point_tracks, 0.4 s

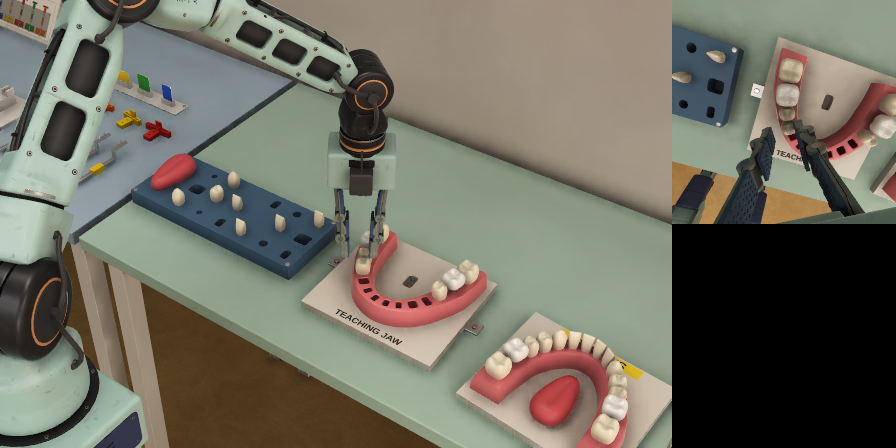R 35 27 1380, -1 77 64, 100 3 -2, 29. Base. Camera 1002, 1 -77 -64
0: (360.1, 177.9, 1.303)
1: (342.0, 240.7, 1.381)
2: (374.5, 241.6, 1.380)
base: (0.000, 0.000, 0.000)

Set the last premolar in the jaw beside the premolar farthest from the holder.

0: (311.0, 151.5, 1.344)
1: (296.3, 217.2, 1.416)
2: (327.0, 212.2, 1.426)
